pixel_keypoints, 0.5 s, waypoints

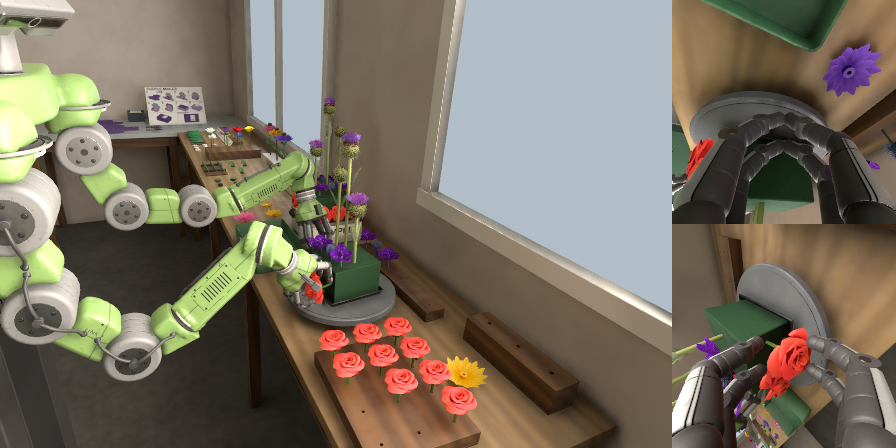R -49 150 1047, 37 44 82, -61 78 -14, 47, tips 18 -30 147, 18 33 146, -18 34 146, -18 -29 147. L -49 76 1288, 25 96 10, 71 -25 66, 0, tips 18 7 146, 18 -6 146, -18 -6 146, -18 7 146. Base. Camera 1530, 4 -92 -40

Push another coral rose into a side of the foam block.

R456572502489572500475602509t500500500i500497500m500496500r500499500 L473479500t500498499i500503499m500503498r500496498 B500500500
